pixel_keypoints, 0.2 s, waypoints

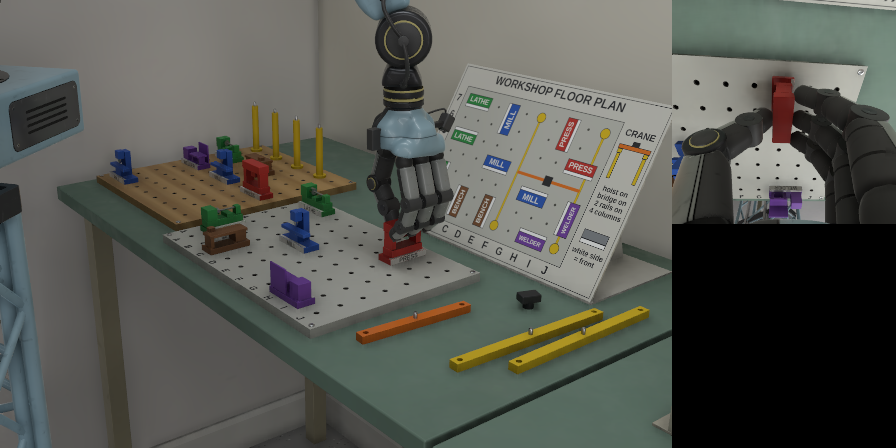R 103 -7 1379, 2 94 33, 60 25 -76, 18, tips 0 -23 176, 30 19 177, 0 18 178, -30 18 178. Camera 539, 0 -94 -35

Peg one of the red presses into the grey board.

R566378500557486501575496499t500499500i500502500m500501500r500501500
